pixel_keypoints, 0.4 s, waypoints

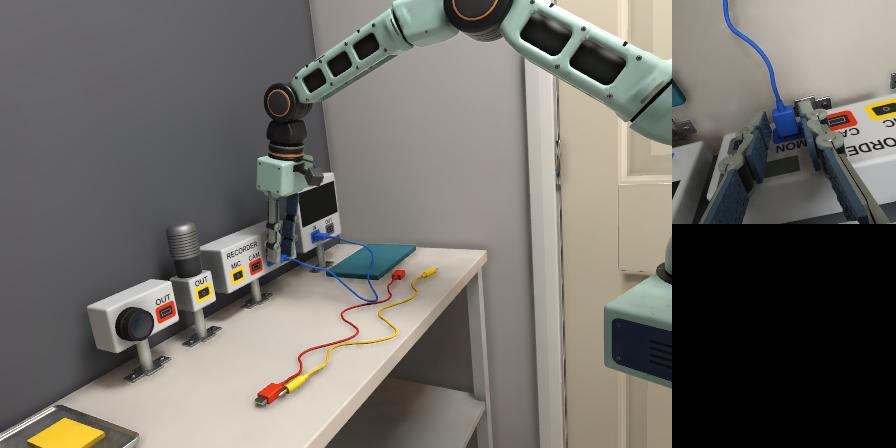R -106 48 983, -9 93 35, -52 26 -81, 31. Camera 360, -13 -97 -23

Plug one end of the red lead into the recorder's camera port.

R458424472465509478445521476
